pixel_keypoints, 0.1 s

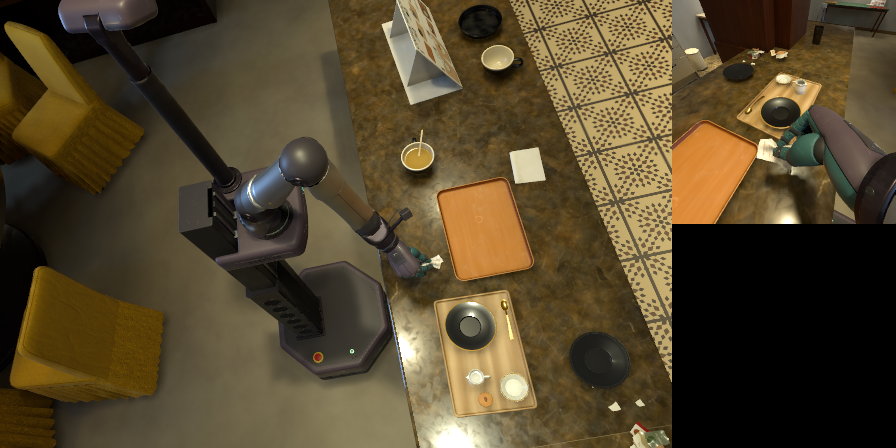R 259 113 1448, 69 14 71, 26 87 -42, 0, tips 17 38 126, 16 54 126, 6 45 65, -10 42 58, -22 41 53. Base. Camera 1532, -21 -41 -89

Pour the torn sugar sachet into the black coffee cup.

R570523511589520515594528516t499513496i502488496m500500499r500500500l500501500 B500500500
